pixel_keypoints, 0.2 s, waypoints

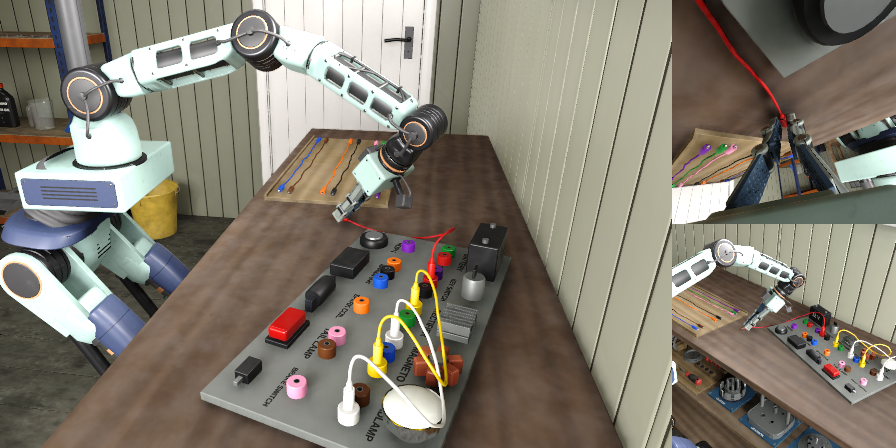R 18 -26 1104, -47 50 72, -69 29 -66, 10. Base. Camera 446, 0 -91 -40

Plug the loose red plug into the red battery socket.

R537429498511475495505479502 B500500500
